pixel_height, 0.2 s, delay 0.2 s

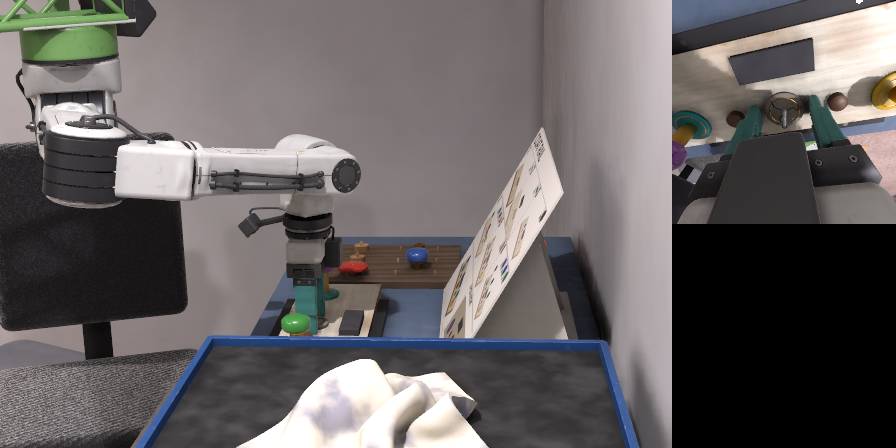R -53 540 1510, 0 100 0, -13 0 -99, 62. Base. Camera 572, -1 26 97, 100 3 0

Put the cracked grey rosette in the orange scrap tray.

R311316032500500500460 B500500500
